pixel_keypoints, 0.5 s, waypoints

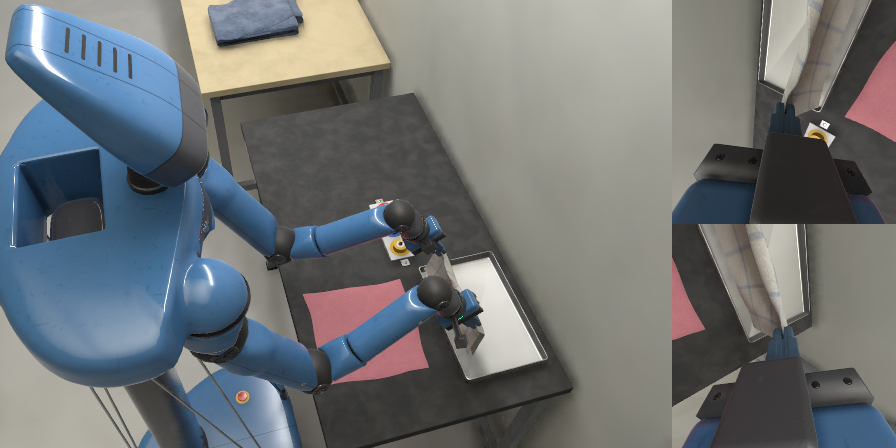R 331 233 1505, 54 38 75, 80 -53 -30, 3. L 270 66 1637, 54 38 75, -79 53 30, 2. Base. Camera 1508, 2 -62 -78

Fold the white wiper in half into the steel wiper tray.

R615620501633643500638639502 L581508502599536501603533502 B501489495
